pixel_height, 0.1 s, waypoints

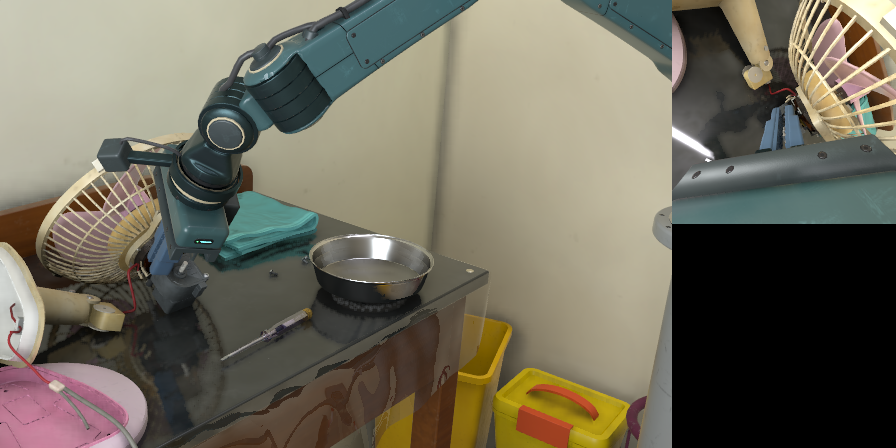R -171 351 812, -40 82 41, -29 -54 79, 6. Camera 426, 1 35 94, 100 -4 0

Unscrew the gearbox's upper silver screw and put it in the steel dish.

R161258075500499500494
